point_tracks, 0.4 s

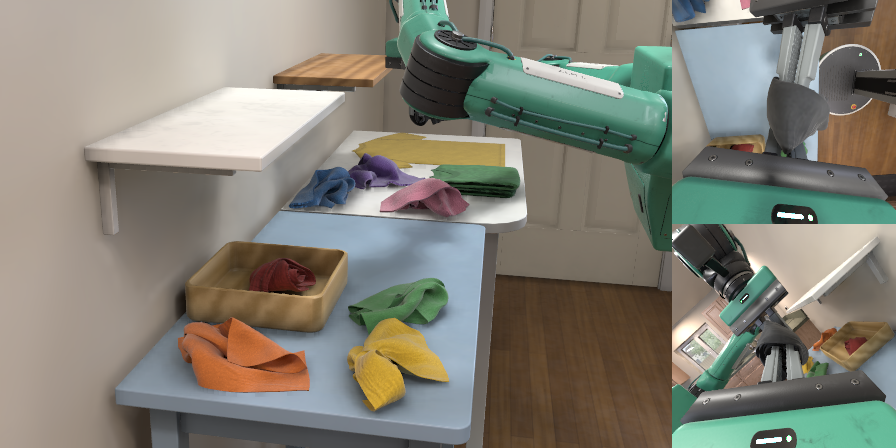R 171 -236 1494, -44 15 -89, -80 39 46, 8. L 149 -209 1454, 2 93 37, 90 15 -42, 8. Base. Camera 1328, 1 -95 -31
0: (447.6, 95.8, 1.600)
1: (433.7, 92.6, 1.487)
2: (420.8, 99.6, 1.500)
10: (418.3, 40.1, 1.409)
11: (424.4, 107.9, 1.448)
12: (410.1, 106.6, 1.460)
base: (0.000, 0.000, 0.000)

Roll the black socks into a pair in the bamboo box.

0: (448.6, 95.7, 1.606)
1: (435.0, 92.4, 1.493)
2: (421.8, 99.6, 1.507)
10: (416.6, 39.8, 1.401)
11: (422.1, 108.0, 1.441)
12: (408.9, 106.7, 1.451)
